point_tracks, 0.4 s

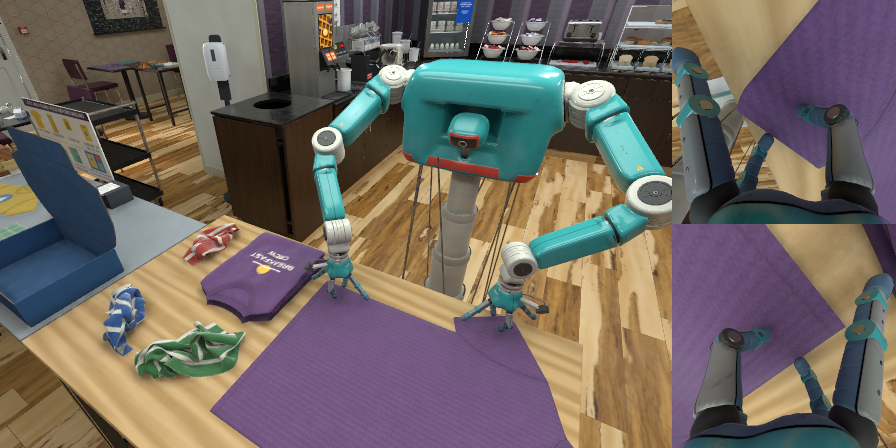R 10 201 1092, 3 84 54, 52 -48 71, 40, tips 0 -27 124, 93 0 111, 0 26 123, -95 0 110. L 445 264 976, 2 83 56, 1 56 -83, 39, tips 0 26 123, 95 0 110, 0 -26 123, -95 0 110. Base. Camera 1590, -2 -83 -55
0: (337.4, 257.7, 1.027)
1: (333.4, 294.3, 1.071)
2: (343.2, 282.6, 1.113)
3: (0.000, -0.027, 0.124)
4: (0.093, 0.000, 0.111)
5: (0.000, 0.026, 0.123)
6: (-0.095, 0.000, 0.110)
10: (507.7, 287.3, 0.909)
11: (500.9, 327.7, 0.951)
12: (492.7, 310.9, 1.000)
13: (0.000, 0.026, 0.123)
14: (0.095, 0.000, 0.110)
15: (0.000, -0.026, 0.123)
16: (-0.095, 0.000, 0.110)
base: (0.000, 0.000, 0.000)

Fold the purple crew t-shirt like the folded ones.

0: (337.5, 258.9, 1.030)
1: (333.4, 295.4, 1.073)
2: (343.3, 283.6, 1.116)
4: (0.096, 0.000, 0.108)
5: (0.000, 0.026, 0.124)
6: (-0.097, 0.000, 0.108)
10: (507.3, 288.4, 0.912)
11: (500.5, 328.7, 0.954)
12: (492.3, 311.9, 1.003)
13: (0.000, 0.026, 0.124)
14: (0.097, 0.000, 0.108)
15: (0.000, -0.026, 0.124)
16: (-0.097, 0.000, 0.108)
